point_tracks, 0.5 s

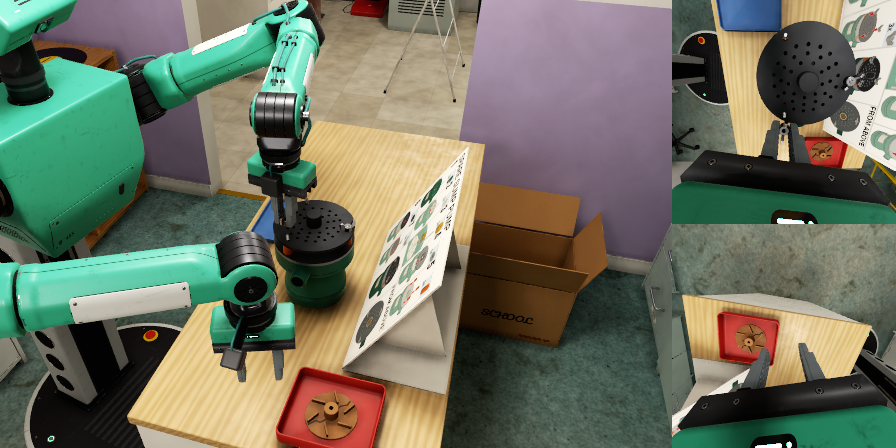R -112 217 837, 0 78 62, -100 4 -5, 42. L -93 -12 1033, 0 78 63, 90 27 -33, 14. Base. Camera 873, 1 -78 -63
0: (251.4, 314.8, 0.762)
1: (280.5, 368.9, 0.838)
2: (238.0, 371.3, 0.835)
10: (280.2, 160.9, 0.958)
11: (292.3, 219.0, 1.028)
12: (276.1, 214.1, 1.039)
base: (0.000, 0.000, 0.000)

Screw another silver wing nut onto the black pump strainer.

0: (251.5, 314.7, 0.762)
1: (280.5, 368.9, 0.838)
2: (238.1, 371.3, 0.835)
10: (281.0, 165.6, 0.967)
11: (289.8, 221.9, 1.039)
12: (280.0, 218.9, 1.046)
